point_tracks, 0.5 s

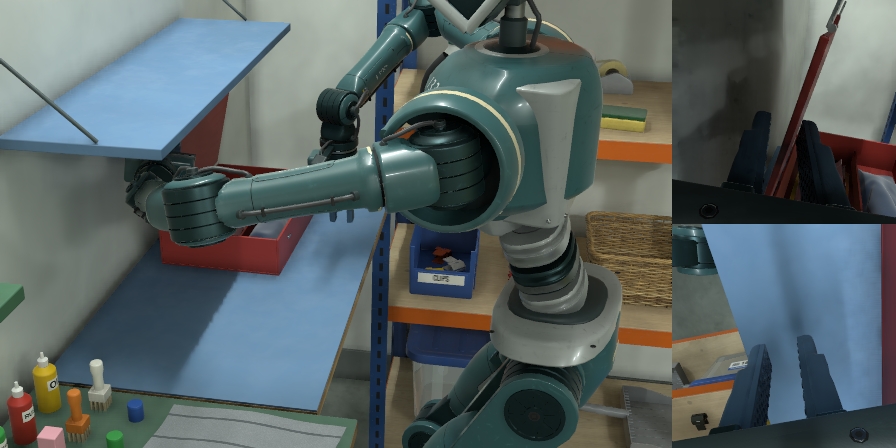R 11 -18 1734, 4 91 42, -98 -4 18, 21. L -295 -136 1633, -3 -45 89, 99 12 9, 21. Base. Camera 799, 0 -91 -42
0: (338.5, 153.1, 1.684)
1: (351.7, 214.0, 1.731)
2: (330.0, 213.1, 1.738)
10: (157.2, 172.7, 1.526)
11: (178.4, 146.9, 1.635)
12: (155.0, 143.9, 1.631)
base: (0.000, 0.000, 0.000)

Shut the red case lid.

10: (167.5, 176.4, 1.519)
11: (196.0, 152.6, 1.627)
12: (174.2, 143.9, 1.624)
